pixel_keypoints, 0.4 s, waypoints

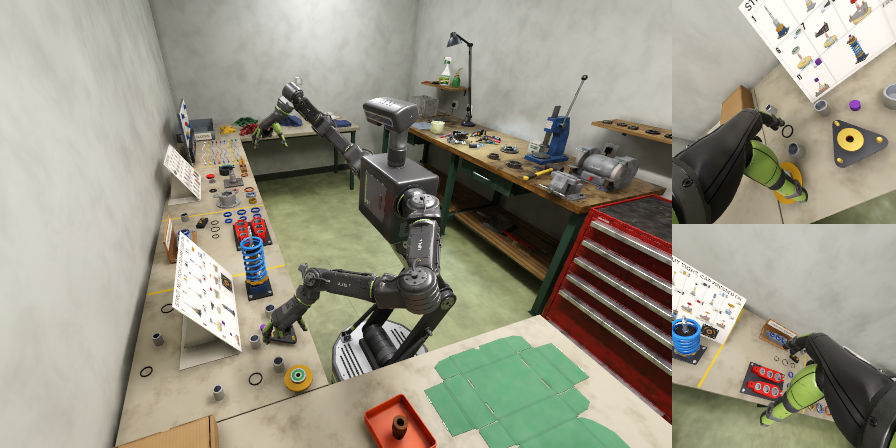R -267 -319 1323, 0 86 52, -99 8 -13, 96, tips 15 -13 123, 24 106 124, 6 106 125, -10 41 66, -22 39 60. L -154 338 1003, 1 87 50, 94 -17 29, 96, tips 15 13 123, 23 -105 125, 6 -106 126, -10 -40 66, -21 -39 60. Base. Camera 929, 0 -86 -51

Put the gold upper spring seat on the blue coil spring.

R431337500448381500420383500t500500500i500500500m500500500r500500500l500500500 L457670462479702465441720464t500501500i500497499m500499500r500500499l500500500 B500500500
